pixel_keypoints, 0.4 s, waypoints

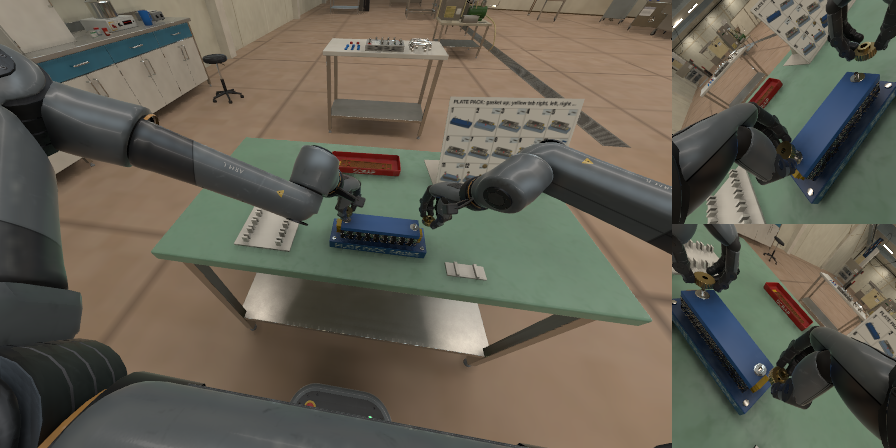R 241 -15 569, -1 64 77, -20 -76 62, 22, tips 17 28 123, 25 67 125, 6 65 124, -14 60 121. L 29 -35 596, 0 64 76, -48 67 -56, 23, tips 17 -28 123, 25 -68 125, 6 -67 125, -14 -62 121. Base. Camera 542, 0 -66 -75

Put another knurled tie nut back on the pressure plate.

R598438516584497522579486505t503518495i499484496m500497499r500500500 L513425501508485508513475494t502483495i499512497m500503499r500500500 B500500500
